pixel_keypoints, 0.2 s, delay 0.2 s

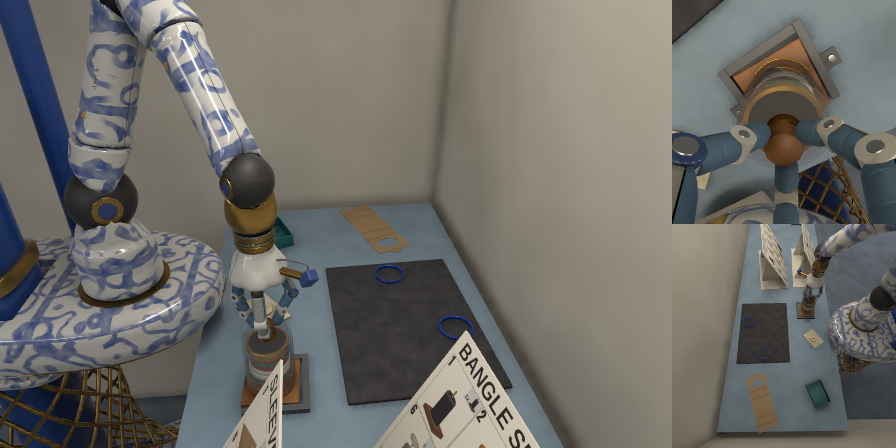R -115 160 780, 2 87 49, -84 28 -46, 23, tips 0 -20 146, 18 8 147, -16 11 147. Base. Camera 673, -2 -87 -50

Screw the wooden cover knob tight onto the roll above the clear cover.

R421553500437641493421649506t500522488i470488480m525479480 B500500500
